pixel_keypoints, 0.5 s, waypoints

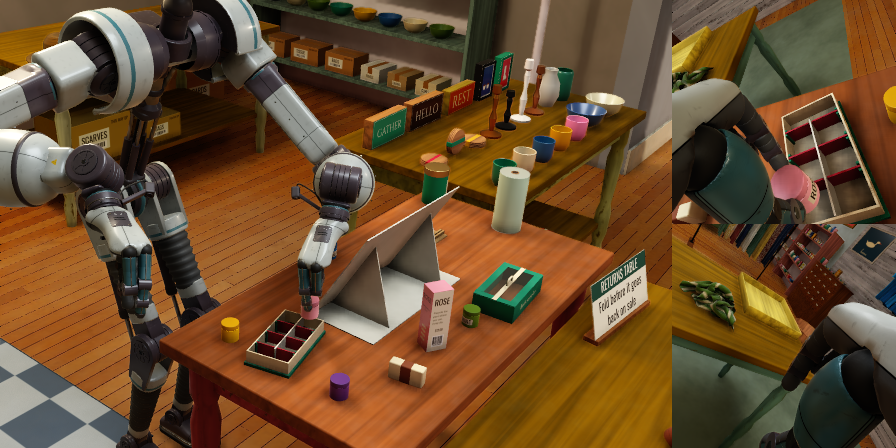R -348 136 1451, 3 99 12, 51 9 -86, 30, tips 21 23 153, 22 93 155, 8 54 93. L -52 155 1796, -7 91 42, 23 -39 89, 18, tips 22 -32 153, 23 -85 155, 9 -55 78. Base. Camera 1039, 6 -89 -44

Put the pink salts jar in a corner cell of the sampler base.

R294513500294612502303620499t500499500i500500500m500500500 L478539503476610499474617507t501489498i501511498m500500500 B500500500
